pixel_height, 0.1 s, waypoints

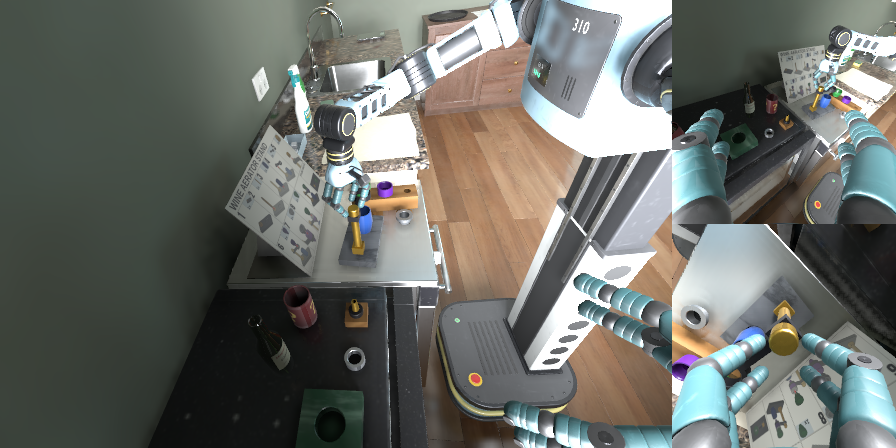R -43 496 607, 0 100 0, -80 0 -59, 34, tips 18 -25 131, 19 25 131, -19 24 131, -19 -24 131. L 147 277 111, -63 36 68, 70 -11 71, 112, tips 19 66 131, 19 -66 131, -19 -66 131, -19 66 131. Base. Camera 677, -10 67 73, 99 15 0

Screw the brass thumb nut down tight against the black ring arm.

R345205182500453500501t500500500i500500500m500500500r500501499 L564356400500500500500 B501500500
